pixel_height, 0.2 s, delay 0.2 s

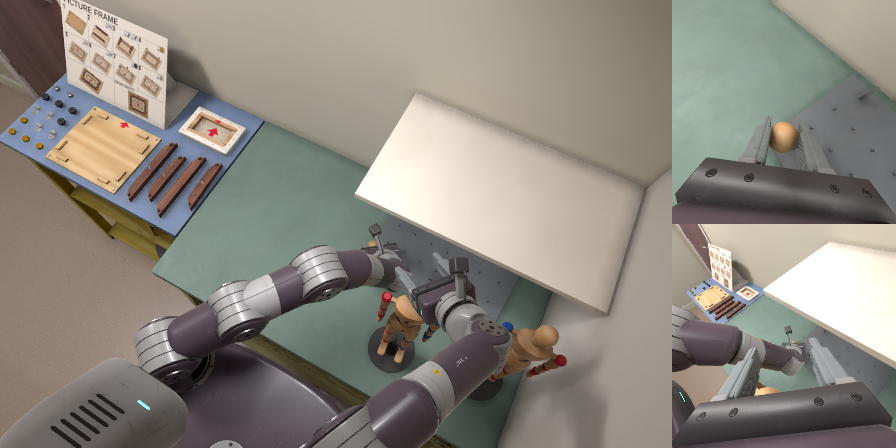R 161 841 319, -29 57 77, 93 -1 36, 67. L 107 1202 524, -14 74 66, 98 3 18, 36. Base. Camera 1284, 0 90 44, 100 0 0

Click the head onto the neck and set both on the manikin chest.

R418268443 L372242097501500500490 B500500500
